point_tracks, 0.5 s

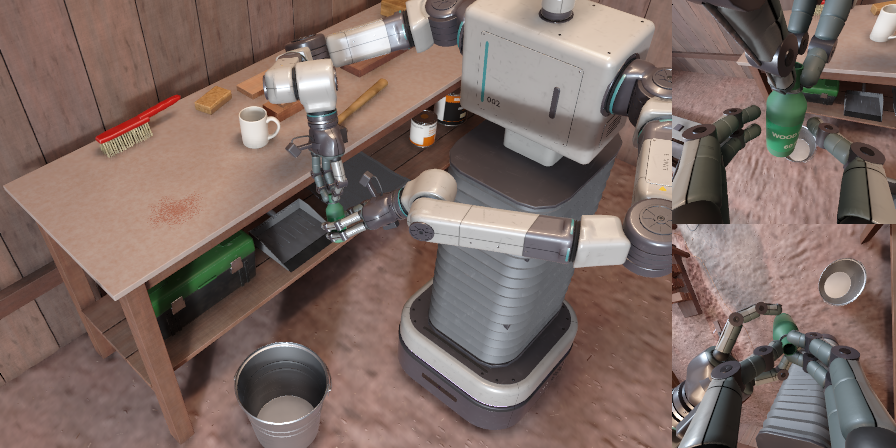R -5 -60 1294, 13 89 44, -50 -32 80, 1, tips 0 -8 144, 12 12 146, -12 10 146. L 4 -3 1322, -76 22 62, 48 -46 75, 51, tips 0 34 146, 12 -33 146, -12 -33 147. Camera 1890, -1 -72 -69
0: (324.5, 137.7, 1.242)
1: (335.0, 195.0, 1.286)
2: (329.7, 192.0, 1.303)
3: (0.000, -0.008, 0.144)
4: (0.012, 0.012, 0.146)
5: (-0.012, 0.010, 0.146)
10: (383.4, 207.9, 1.249)
11: (345.0, 213.7, 1.349)
12: (328.9, 229.3, 1.296)
13: (0.000, 0.034, 0.146)
14: (0.012, -0.033, 0.146)
15: (-0.012, -0.033, 0.147)

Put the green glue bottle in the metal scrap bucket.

0: (324.5, 137.7, 1.242)
1: (334.8, 194.9, 1.287)
2: (329.9, 192.1, 1.303)
3: (0.000, 0.019, 0.127)
4: (0.012, -0.010, 0.135)
5: (-0.012, -0.012, 0.135)
10: (399.3, 204.0, 1.225)
11: (359.0, 210.0, 1.325)
12: (343.0, 226.0, 1.271)
13: (0.000, 0.035, 0.146)
15: (-0.012, -0.035, 0.147)
